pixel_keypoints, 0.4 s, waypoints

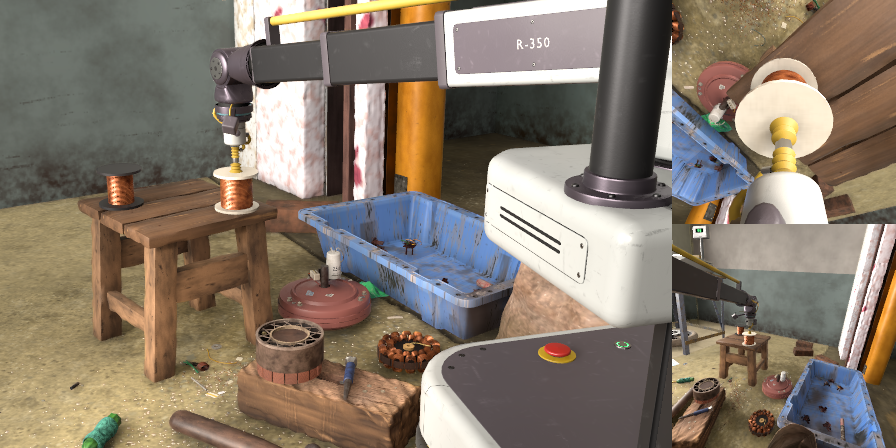R -186 -98 1511, -1 95 31, -96 8 -27, 0. Camera 737, 1 -95 -31

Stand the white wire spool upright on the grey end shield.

R398333502405428502395429502
